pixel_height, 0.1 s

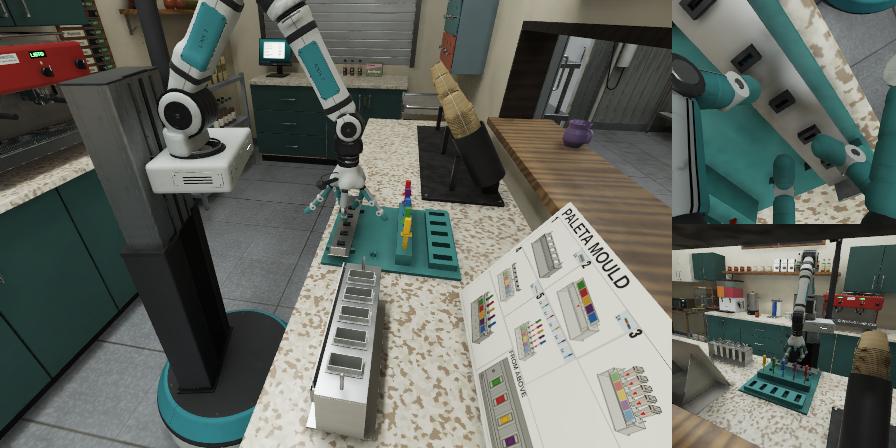R 31 488 833, 0 100 -1, 18 1 98, 50, tips 0 -40 141, 110 -36 132, 17 24 133, -18 25 133, -111 -36 131. Base. Camera 561, 0 54 84, 100 0 0

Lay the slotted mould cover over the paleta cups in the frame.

R346211071500500500485t500510491i504499496m497495500r504494499l498499498 B500500500
